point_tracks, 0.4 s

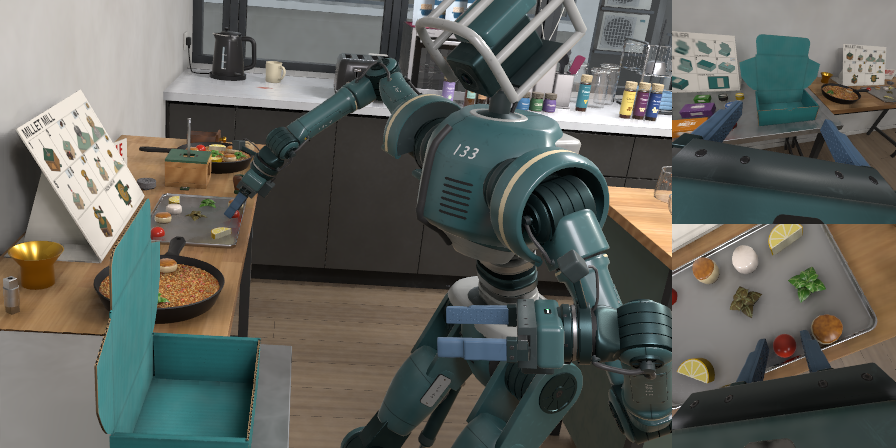R -249 -36 1788, -60 72 35, 16 -32 94, 45. L 136 123 858, -97 1 23, 23 -17 96, 110. Base. Camera 621, 8 -94 -34
0: (260.0, 170.9, 1.747)
1: (228.3, 212.1, 1.758)
2: (236.1, 204.1, 1.819)
10: (559.1, 331.5, 0.830)
11: (455.5, 312.7, 0.920)
12: (447.0, 347.8, 0.796)
base: (0.000, 0.000, 0.000)

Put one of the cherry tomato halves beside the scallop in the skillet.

0: (260.0, 171.0, 1.746)
1: (229.3, 211.0, 1.766)
2: (235.2, 205.1, 1.811)
